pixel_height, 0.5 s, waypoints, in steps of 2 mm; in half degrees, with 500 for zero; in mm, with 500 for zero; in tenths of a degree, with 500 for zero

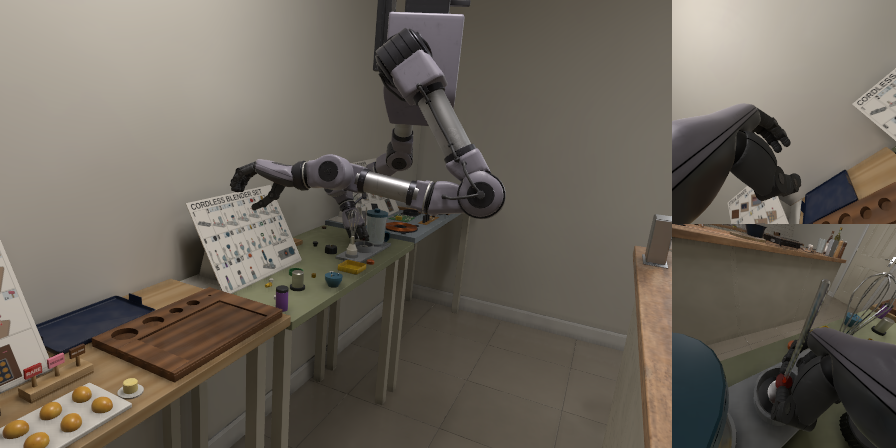R 144 562 1888, 37 93 9, 14 4 -99, 8, tips 16 29 108, 22 59 110, 5 44 65, -12 42 57, -28 40 52. L -191 248 1148, -66 74 12, 68 66 -33, 40, tips 15 -19 124, 23 -74 125, 5 -75 125, -13 -75 122, -34 -75 109. Base. Camera 1393, 1 26 97, 100 -6 0

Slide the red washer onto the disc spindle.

R363245405502500500498t500501500i500499500m500501499r500500499l500500499 L248196572500500500499t500500500i500500500m500501500r500500500l500500500 B500500500
